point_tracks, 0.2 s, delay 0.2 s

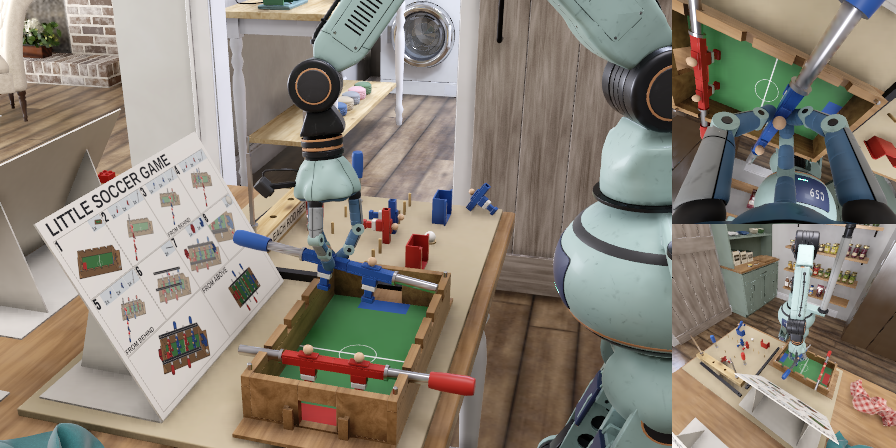R -2 48 1192, 10 97 24, 44 -26 86, 7, tips 0 -18 147, 8 5 143, -3 5 146. Base. Camera 661, -2 -92 -39
0: (324.9, 175.6, 1.163)
1: (329.4, 258.6, 1.181)
2: (337.4, 253.2, 1.204)
3: (0.000, -0.018, 0.147)
4: (0.008, 0.005, 0.143)
5: (-0.003, 0.005, 0.146)
base: (0.000, 0.000, 0.000)

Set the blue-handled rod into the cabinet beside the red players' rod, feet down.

0: (319.8, 220.1, 1.111)
1: (330.2, 306.0, 1.128)
2: (336.3, 298.9, 1.152)
3: (0.000, 0.006, 0.133)
4: (-0.006, -0.006, 0.133)
5: (0.013, -0.016, 0.129)
